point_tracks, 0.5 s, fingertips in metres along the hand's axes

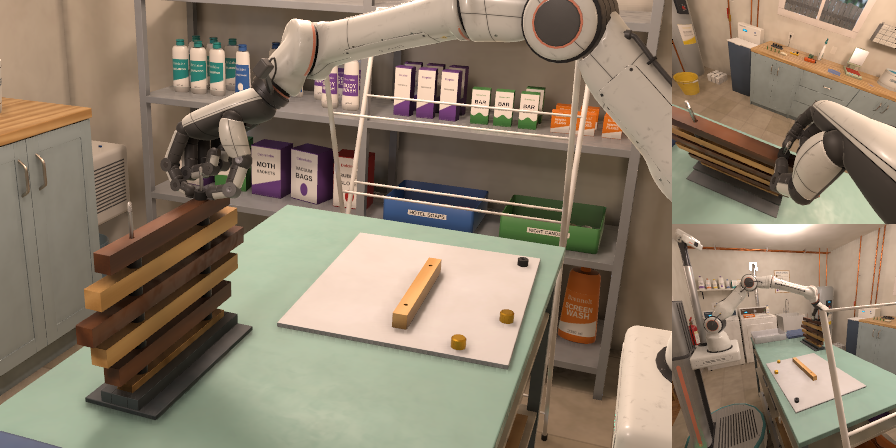R -215 -37 1306, -16 99 2, -93 -16 34, 8, tips 25 45 154, 25 86 157, 9 63 92, -14 60 83, -32 58 75. Base. Camera 664, 2 -94 -34
0: (211.1, 124.4, 1.303)
1: (207.3, 200.7, 1.301)
2: (191.6, 198.0, 1.310)
3 thumb: (0.025, 0.045, 0.154)
4 index: (0.025, 0.086, 0.157)
5 middle: (0.009, 0.063, 0.092)
6 ring: (-0.014, 0.060, 0.083)
7 little: (-0.032, 0.058, 0.075)
base: (0.000, 0.000, 0.000)

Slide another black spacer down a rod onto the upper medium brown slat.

0: (231.6, 104.3, 1.329)
1: (229.8, 179.5, 1.325)
2: (208.6, 175.8, 1.340)
3 thumb: (0.024, 0.038, 0.155)
4 index: (0.024, 0.094, 0.157)
5 middle: (0.009, 0.062, 0.104)
6 ring: (-0.014, 0.059, 0.088)
7 little: (-0.030, 0.055, 0.081)
